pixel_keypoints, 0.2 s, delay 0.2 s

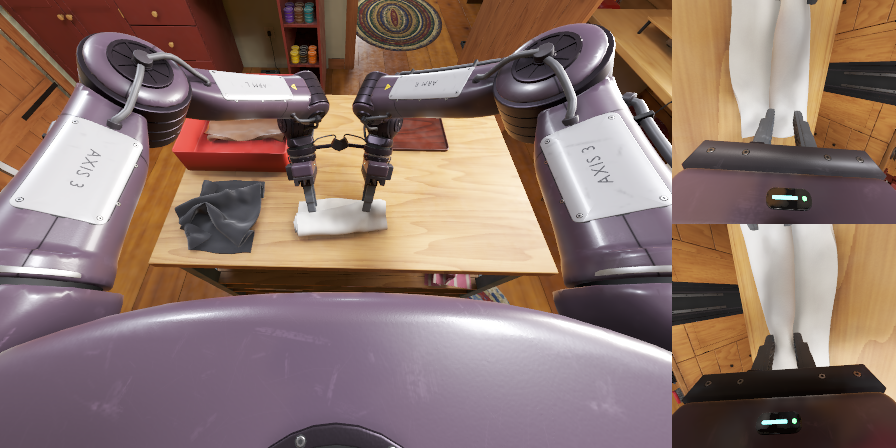R 80 -52 644, -14 88 46, 1 -46 89, 27. L -63 -51 643, 13 88 46, 0 46 -89, 26. Base. Head 0 63. Camera 601, 0 -46 -89

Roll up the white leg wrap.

R541402425531475466529457469 L465401427474475467475457470 B500500500 E500500
